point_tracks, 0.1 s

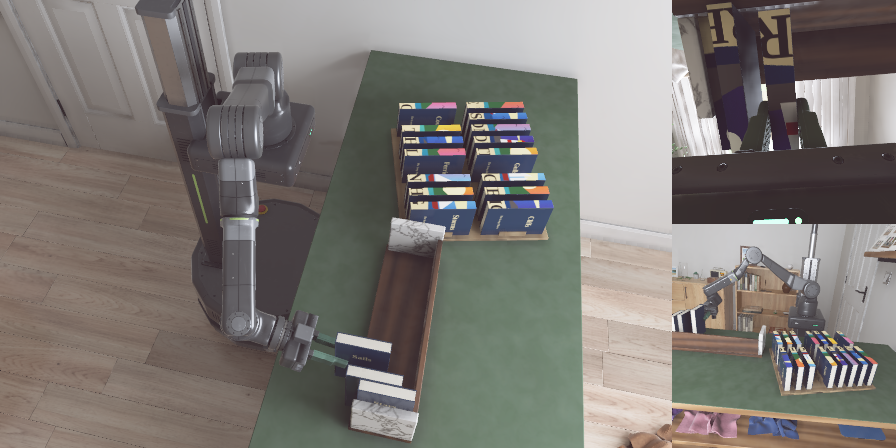R 14 270 1250, 94 34 9, 22 -78 59, 24. Base. Camera 1281, 0 -60 -80
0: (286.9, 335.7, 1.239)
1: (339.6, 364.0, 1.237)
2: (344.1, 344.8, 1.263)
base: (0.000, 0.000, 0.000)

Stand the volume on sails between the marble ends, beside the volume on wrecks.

0: (283.9, 343.5, 1.237)
1: (337.9, 366.6, 1.241)
2: (340.1, 357.8, 1.253)
